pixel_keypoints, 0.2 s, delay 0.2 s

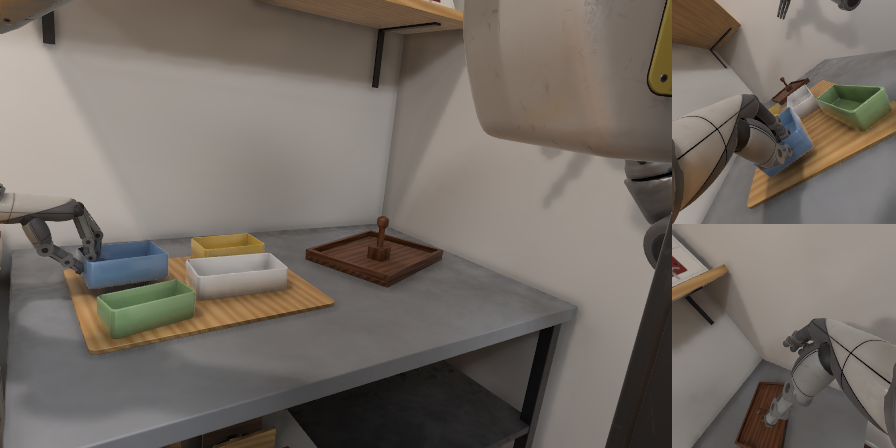R 342 -255 852, -73 36 58, 60 -7 80, 104, tips 9 -10 133, 25 112 135, 7 113 135, -11 113 131. L -409 63 746, 25 85 47, -77 46 -43, 0, tips 18 -44 133, 25 -58 136, 6 -58 135, -11 -59 131. Base. Camera 352, 10 -96 -25

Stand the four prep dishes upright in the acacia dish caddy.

R752236499674284499692301499i500500500r500500500 L206414481241520483253511483t504461477i494527485m500513493r500505498 B500500500
